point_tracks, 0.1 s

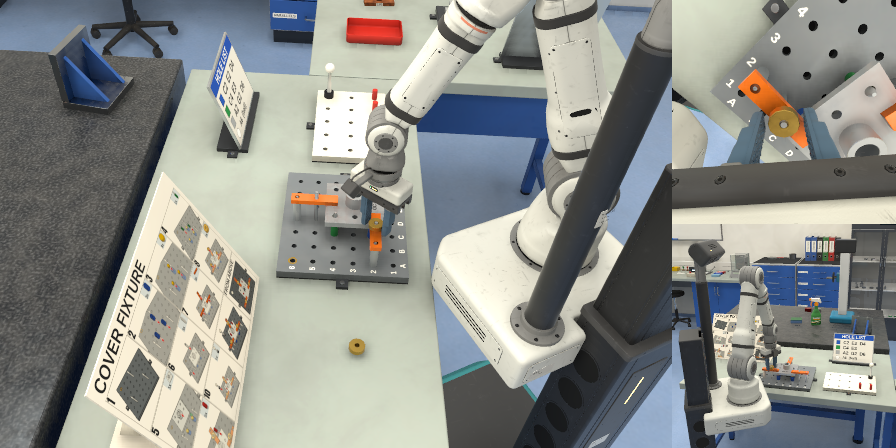R 79 -1 1248, -4 71 70, -78 -46 42, 38. Base. Camera 1816, 4 -71 -70
0: (381.1, 175.4, 1.163)
1: (387.5, 229.1, 1.235)
2: (363.5, 215.5, 1.260)
base: (0.000, 0.000, 0.000)

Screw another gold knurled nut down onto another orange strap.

0: (381.7, 170.9, 1.154)
1: (389.6, 226.0, 1.225)
2: (362.6, 211.0, 1.251)
